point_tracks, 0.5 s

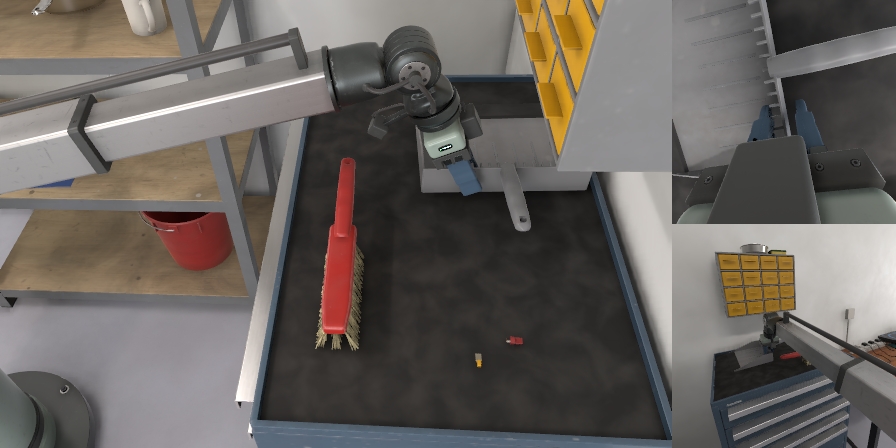R 196 -70 880, 47 61 64, -5 74 -67, 30. Camera 644, -6 -67 -74
0: (438.5, 116.8, 0.803)
1: (466.1, 164.1, 0.897)
2: (469.5, 187.4, 0.863)

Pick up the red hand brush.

0: (423.2, 86.9, 0.770)
1: (453.7, 136.9, 0.867)
2: (456.7, 165.8, 0.825)
